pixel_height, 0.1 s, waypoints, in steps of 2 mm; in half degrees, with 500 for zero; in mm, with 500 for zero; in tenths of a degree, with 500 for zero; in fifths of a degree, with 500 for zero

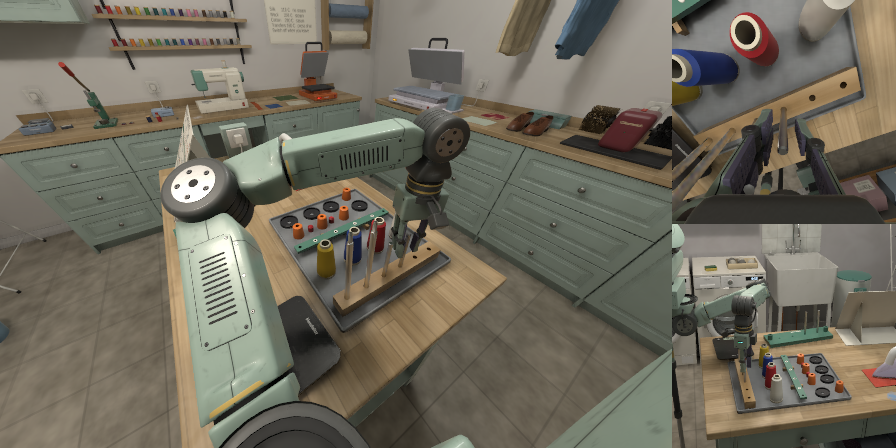R 162 366 363, 0 100 -1, 99 0 15, 28. Base. Head -24 40. Camera 1357, 0 64 77, 100 0 0

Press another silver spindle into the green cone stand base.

R405244496500500500472 B500500500 E501500
